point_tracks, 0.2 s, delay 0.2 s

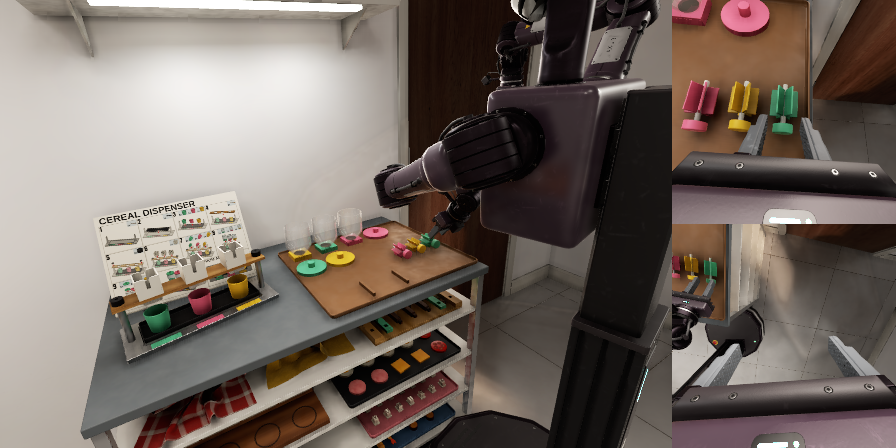R 586 -344 1156, 8 93 36, 73 -30 62, 110. L 355 32 1182, -23 52 82, 89 -23 40, 41. Base. Camera 1355, -8 -93 -36
0: (509.9, 84.9, 1.113)
1: (497.8, 124.9, 1.116)
2: (513.6, 120.5, 1.196)
10: (454.2, 213.4, 1.084)
11: (442.8, 230.0, 1.194)
12: (429.6, 234.1, 1.170)
base: (0.000, 0.000, 0.000)

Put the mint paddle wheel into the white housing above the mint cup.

0: (509.8, 84.9, 1.113)
1: (497.8, 125.0, 1.116)
2: (513.6, 120.5, 1.196)
10: (453.5, 222.9, 1.097)
11: (442.5, 238.7, 1.207)
12: (429.4, 243.0, 1.183)
